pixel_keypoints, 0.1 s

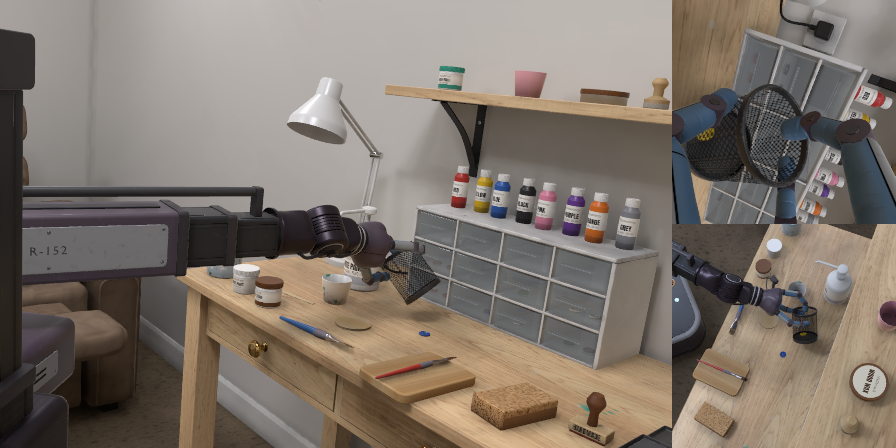R 121 57 1320, 57 18 80, 45 -88 -12, 54, tips 0 -52 146, 5 3 137, -40 26 147. Camera 1195, 10 -97 -20

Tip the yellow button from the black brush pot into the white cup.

R514524509542561506550519515t500526496i500500500m520470491
